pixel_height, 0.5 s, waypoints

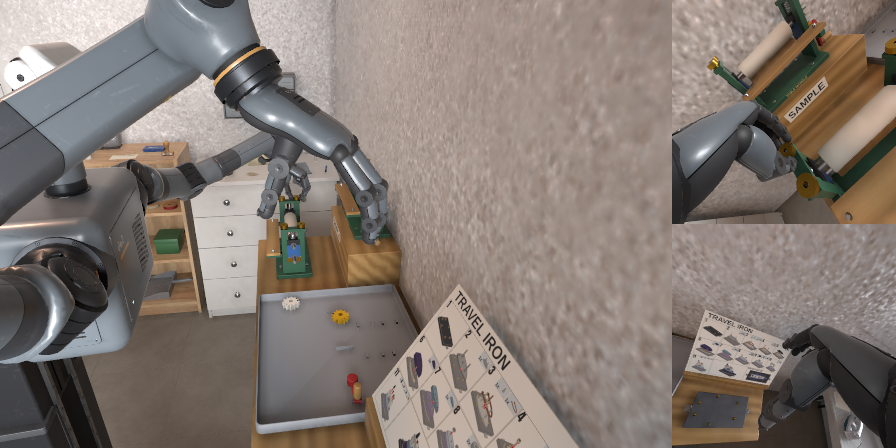R -17 185 405, 0 100 0, 98 0 -21, 96, tips 17 -13 122, 29 106 123, 6 107 125, -18 107 121. L -142 578 1418, 0 100 -1, -100 0 4, 21, tips 17 -28 124, 25 -67 125, 6 -64 124, -13 -42 57. Base. Camera 775, 0 44 90, 100 -1 0

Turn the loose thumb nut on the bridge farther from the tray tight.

R317212590t500500500r500500500 L295194197500392501509t500505500i500498500m500494500r500501509 B500500500
